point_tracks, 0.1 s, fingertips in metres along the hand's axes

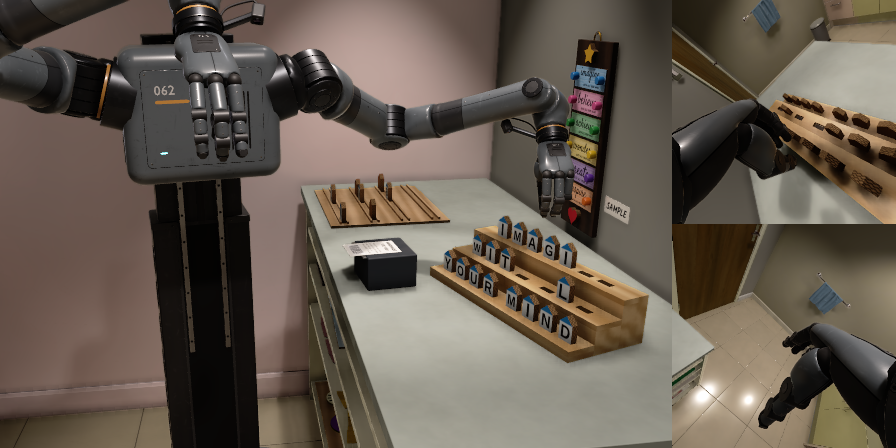R -144 -109 872, 1 95 30, 30 29 -91, 96, tips 17 -13 122, 29 106 123, 6 107 125, -18 107 121. L 435 -34 1404, 1 95 30, 3 -30 95, 21, tips 17 -28 124, 25 -66 124, 6 -65 124, -13 -40 66. Base. Camera 1400, -1 -95 -30
0: (217.5, 41.2, 0.835)
1: (216.6, 130.3, 0.924)
2: (230.1, 146.2, 0.819)
3 thumb: (0.017, -0.013, 0.122)
4 index: (0.029, 0.106, 0.123)
5 middle: (0.006, 0.107, 0.125)
6 ring: (-0.018, 0.107, 0.121)
10: (550.3, 149.4, 1.367)
11: (542.6, 203.9, 1.423)
12: (547.8, 209.4, 1.384)
13 thumb: (0.017, -0.028, 0.124)
14 index: (0.025, -0.066, 0.124)
15 middle: (0.006, -0.065, 0.124)
16 ring: (-0.013, -0.040, 0.066)
base: (0.000, 0.000, 0.000)

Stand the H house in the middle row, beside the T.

0: (217.5, 41.1, 0.835)
1: (216.6, 130.3, 0.924)
2: (230.1, 146.1, 0.819)
10: (550.3, 149.5, 1.367)
11: (542.6, 204.0, 1.423)
12: (547.8, 209.5, 1.384)
13 thumb: (0.017, -0.029, 0.124)
base: (-0.002, 0.000, 0.004)
